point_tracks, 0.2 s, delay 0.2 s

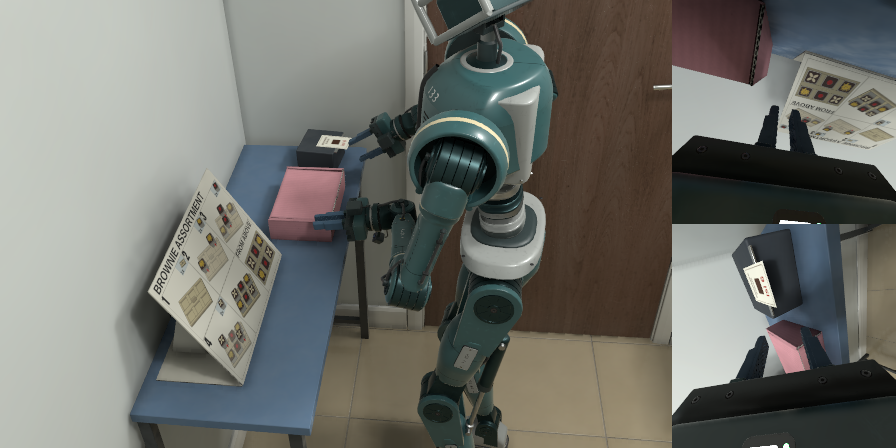R 62 -205 2144, -82 37 45, 55 75 38, 46. L -41 -5 1900, -97 7 22, -12 65 -75, 16. Base. Camera 1273, -6 -78 -62
0: (394.5, 130.2, 2.090)
1: (351.0, 139.0, 2.131)
2: (363.9, 157.8, 2.156)
10: (366.3, 217.2, 1.874)
11: (317.0, 225.7, 1.887)
12: (319.1, 216.2, 1.914)
base: (0.000, 0.000, 0.000)

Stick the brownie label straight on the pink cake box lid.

0: (392.6, 113.9, 2.108)
1: (351.3, 123.3, 2.162)
2: (365.3, 141.1, 2.187)
10: (366.2, 217.2, 1.874)
11: (317.0, 225.7, 1.887)
12: (319.1, 216.2, 1.914)
